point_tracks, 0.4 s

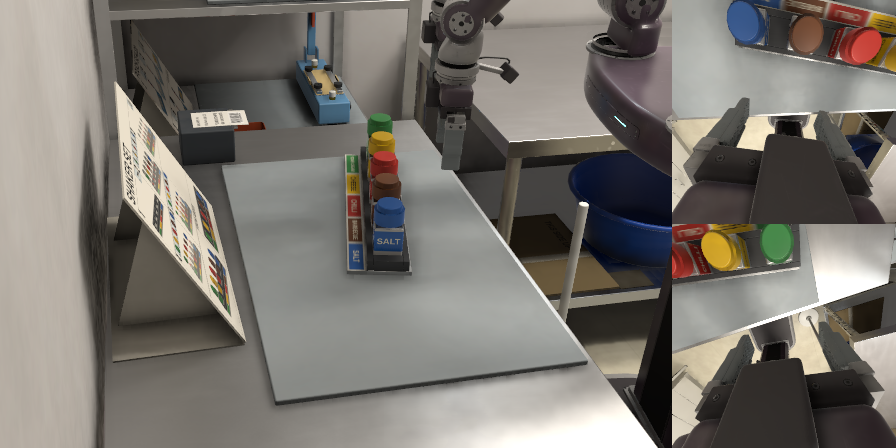R 205 -279 1655, -5 86 50, -7 -51 86, 94. L 187 -126 1422, -4 86 51, 2 -51 86, 94. Base. Camera 796, 2 -86 -51
0: (447.4, 18.8, 1.594)
1: (445.8, 90.4, 1.606)
2: (435.6, 69.3, 1.704)
10: (454.4, 79.6, 1.361)
11: (443.7, 133.5, 1.471)
12: (449.9, 162.8, 1.373)
base: (0.000, 0.000, 0.000)

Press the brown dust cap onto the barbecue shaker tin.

0: (455.2, 17.0, 1.592)
1: (454.1, 88.7, 1.604)
2: (443.4, 67.7, 1.702)
10: (479.9, 71.2, 1.347)
11: (467.9, 126.4, 1.456)
12: (475.9, 155.4, 1.358)
